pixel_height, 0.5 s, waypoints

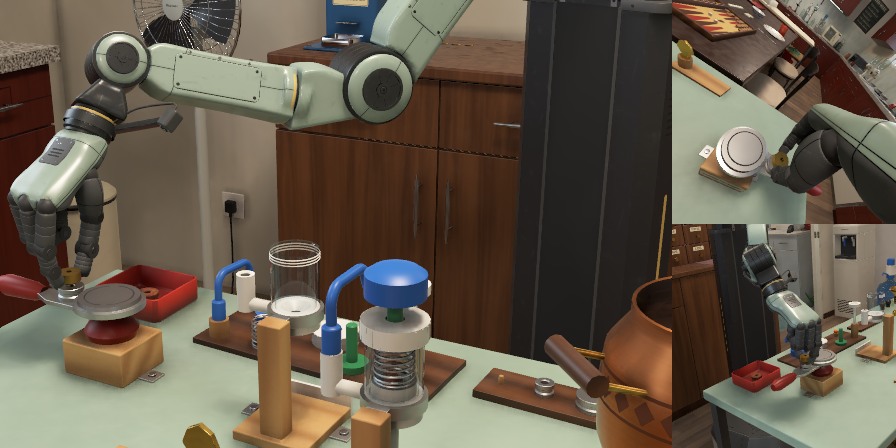R -327 444 1124, 0 100 -1, -55 -1 -83, 10, tips 20 36 149, 21 77 151, 8 53 77, -14 51 68. Camera 563, 0 33 95, 100 0 0

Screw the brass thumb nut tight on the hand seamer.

R068268119500500500505t491498500i509503500m500500504r500499503
